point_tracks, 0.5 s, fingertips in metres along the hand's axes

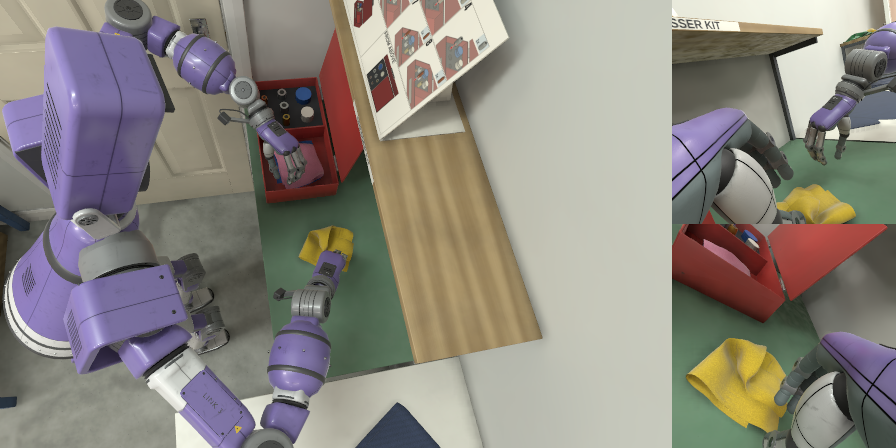R -19 123 1060, 7 27 96, 32 -92 23, 26, tips 15 26 125, 21 67 125, 4 68 125, -12 68 122. L -133 -121 1035, 5 81 58, -83 -29 48, 31, tips 15 -24 124, 21 -69 125, 4 -70 125, -13 -70 122. Base. Camera 1113, 11 -35 -93
0: (323.2, 261.9, 0.945)
1: (324.8, 278.4, 1.055)
2: (330.5, 261.7, 1.066)
3 thumb: (0.015, 0.026, 0.125)
4 index: (0.021, 0.067, 0.125)
5 middle: (0.004, 0.068, 0.125)
6 ring: (-0.012, 0.068, 0.122)
10: (276.6, 131.1, 0.966)
11: (275.2, 173.2, 1.048)
12: (290.6, 177.9, 1.023)
13 thumb: (0.015, -0.024, 0.124)
14 index: (0.021, -0.069, 0.125)
15 middle: (0.004, -0.070, 0.125)
16 ring: (-0.013, -0.070, 0.122)
base: (0.000, 0.000, 0.000)

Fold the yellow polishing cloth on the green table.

0: (323.1, 261.9, 0.945)
1: (324.8, 278.5, 1.055)
2: (330.5, 261.6, 1.065)
3 thumb: (0.015, 0.026, 0.124)
4 index: (0.021, 0.068, 0.125)
10: (291.1, 153.8, 0.930)
11: (286.0, 183.8, 1.035)
12: (299.4, 195.0, 1.014)
